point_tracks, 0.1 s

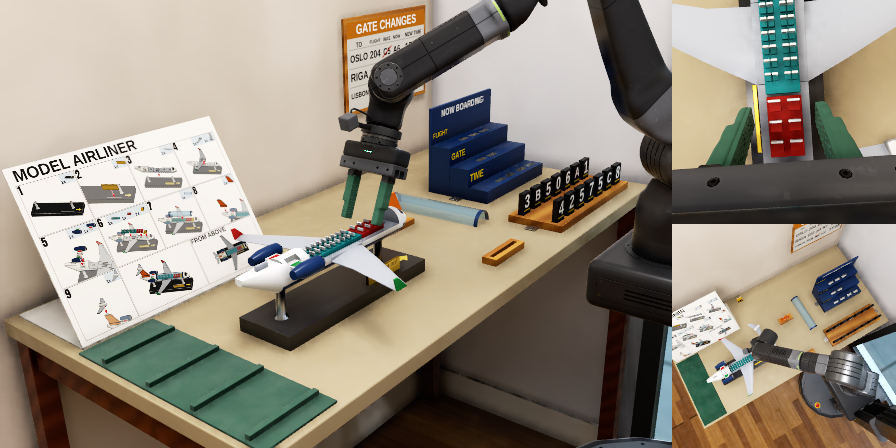R 45 -16 1342, -22 97 4, -77 -20 61, 54. Base. Camera 596, -4 -93 -36
0: (377.2, 145.2, 1.337)
1: (378.9, 218.0, 1.319)
2: (344.7, 209.6, 1.364)
base: (0.000, 0.000, 0.000)

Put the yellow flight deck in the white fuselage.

0: (370.0, 127.4, 1.335)
1: (374.3, 200.1, 1.320)
2: (338.8, 192.9, 1.362)
